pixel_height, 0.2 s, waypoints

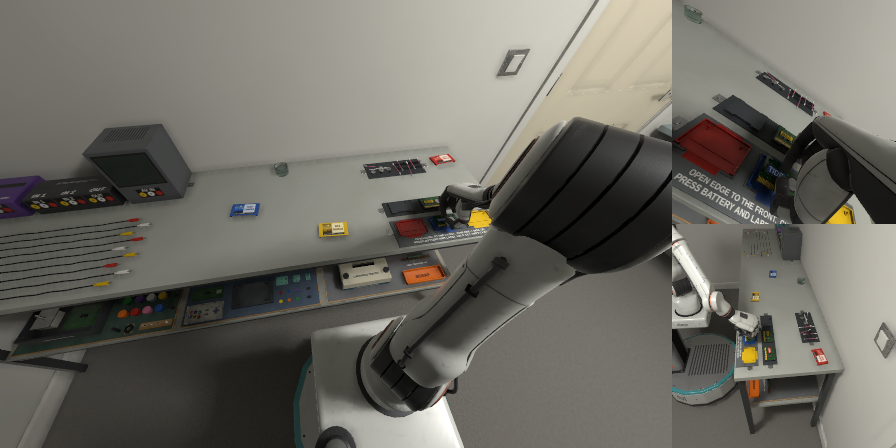R 384 613 513, -4 100 0, -15 -1 99, 0, tips 24 50 155, 26 79 157, 9 64 89, -14 60 80, -31 60 73. Base. Camera 636, 0 78 63, 100 0 0

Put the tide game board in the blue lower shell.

R444219022500500499499t501507496i501494498m500499500r500500500l501500500 B500500500
